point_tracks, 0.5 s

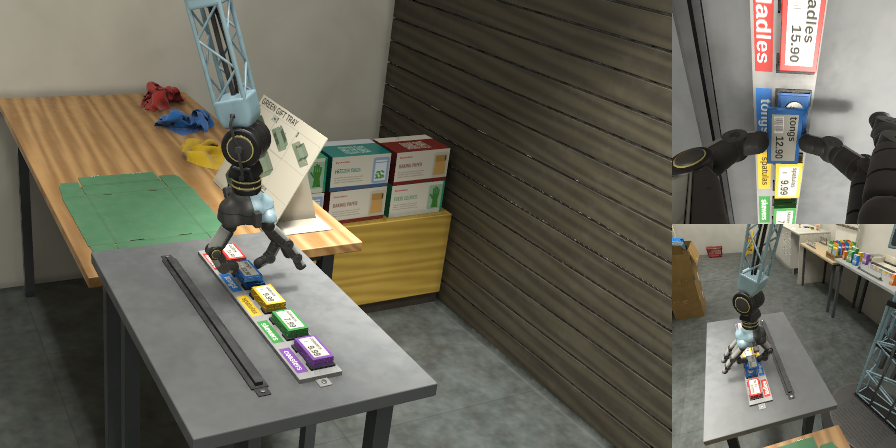R -188 92 1771, -5 91 41, 89 -15 44, 34, tips 0 -30 158, 30 110 168, 0 27 160, -30 111 167. Camera 846, 10 -91 -39
0: (245.4, 214.8, 1.721)
1: (233.2, 269.5, 1.759)
2: (257.1, 264.9, 1.782)
3: (0.000, -0.030, 0.158)
4: (0.030, 0.110, 0.168)
5: (0.000, 0.027, 0.160)
6: (-0.030, 0.111, 0.167)

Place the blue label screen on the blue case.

0: (246.6, 213.8, 1.738)
1: (238.1, 267.3, 1.779)
2: (255.2, 264.0, 1.796)
3: (0.000, -0.028, 0.157)
5: (0.000, 0.025, 0.159)
